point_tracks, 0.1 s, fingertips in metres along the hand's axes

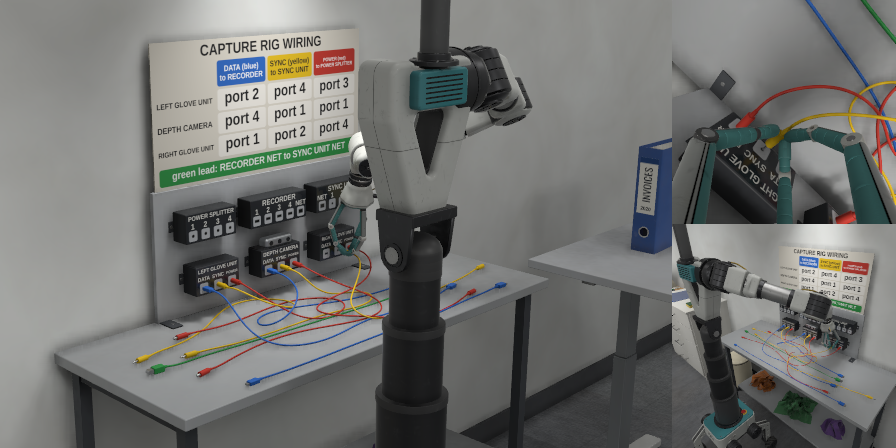R 32 72 2663, -13 87 47, -50 35 -79, 5, tips 0 -13 198, 2 5 195, -6 5 197. Base. Camera 843, 1 -97 -26
0: (354.1, 210.3, 2.606)
1: (349.8, 249.2, 2.672)
2: (345.1, 252.8, 2.653)
3 thumb: (0.000, -0.013, 0.198)
4 index: (0.002, 0.005, 0.195)
5 middle: (-0.006, 0.005, 0.197)
base: (0.000, 0.000, 0.000)

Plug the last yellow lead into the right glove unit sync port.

0: (352.0, 209.6, 2.610)
1: (348.6, 248.0, 2.680)
2: (342.4, 252.7, 2.654)
3 thumb: (0.000, 0.007, 0.191)
4 index: (-0.013, -0.008, 0.187)
5 middle: (0.014, -0.010, 0.186)
